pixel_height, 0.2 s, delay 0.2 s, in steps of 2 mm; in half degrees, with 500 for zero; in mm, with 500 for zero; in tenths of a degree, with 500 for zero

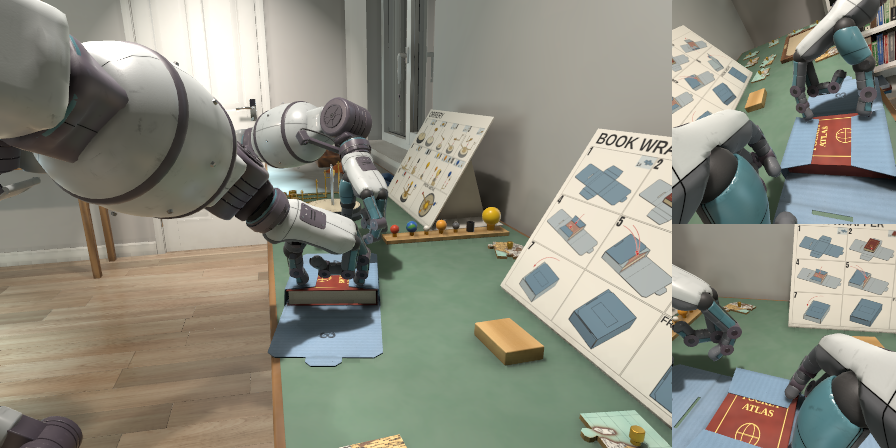R -20 293 697, 3 88 47, 100 1 -7, 41, tips 23 13 154, 22 105 154, 8 43 95. L 35 284 849, -10 99 -8, -50 2 87, 27, tips 24 -25 133, 25 -91 135, 8 -54 93. Base. Camera 1145, -1 28 96, 100 3 0

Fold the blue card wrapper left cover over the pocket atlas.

R329280422499500501501t496500500i499501500m500500500 L356233430506449488501t500500500i500500500m500500500 B500500500
